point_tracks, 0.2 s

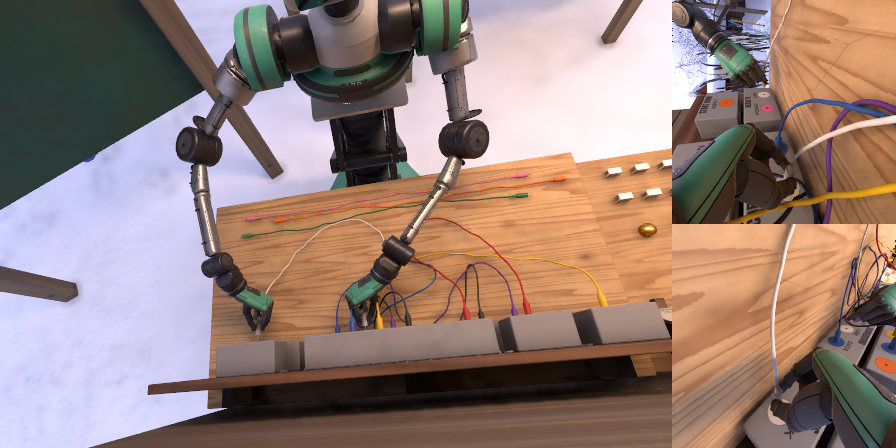R -218 288 989, -7 96 27, 97 1 24, 1, tips 17 36 124, 17 59 126, 7 45 63, -10 43 56, -22 42 50. L 75 253 946, 13 93 34, 99 -11 -9, 2, tips 15 -35 124, 16 -58 125, 7 -45 63, -10 -43 56, -22 -42 51. Base. Camera 1021, -18 -35 -92
0: (257.8, 286.7, 0.957)
1: (253.4, 326.0, 0.986)
2: (261.0, 325.5, 0.992)
3: (0.017, 0.036, 0.124)
4: (0.017, 0.059, 0.126)
5: (0.007, 0.045, 0.063)
6: (-0.010, 0.043, 0.056)
7: (-0.022, 0.042, 0.050)
10: (357.9, 277.8, 0.905)
11: (367.1, 316.7, 0.945)
12: (358.9, 317.5, 0.947)
13: (0.015, -0.035, 0.124)
14: (0.016, -0.058, 0.125)
15: (0.007, -0.045, 0.063)
16: (-0.010, -0.043, 0.056)
17: (-0.022, -0.042, 0.051)
base: (0.000, 0.000, 0.000)

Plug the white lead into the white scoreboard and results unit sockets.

0: (257.9, 286.8, 0.956)
1: (253.6, 326.1, 0.986)
2: (260.9, 325.6, 0.991)
3: (0.019, 0.052, 0.118)
4: (0.019, 0.042, 0.119)
10: (358.2, 278.2, 0.904)
11: (366.9, 317.2, 0.944)
12: (359.5, 317.9, 0.946)
13: (0.016, -0.042, 0.122)
14: (0.017, -0.051, 0.123)
16: (-0.011, -0.043, 0.055)
